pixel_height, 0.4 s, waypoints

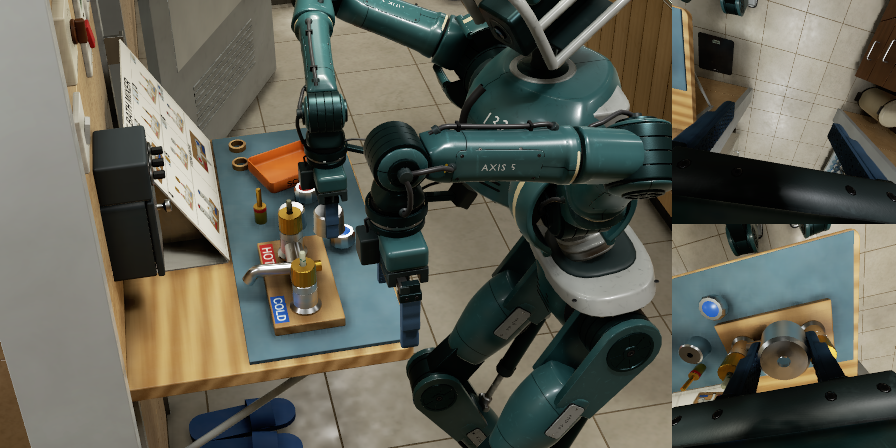R -55 1100 1506, -1 100 -1, 18 -1 -98, 50. L 39 867 1015, 0 100 0, 19 0 -98, 110. Base. Camera 1263, -2 59 81, 100 4 0

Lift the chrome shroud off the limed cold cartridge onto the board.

R348239089500500499490 L396303395 B500500500
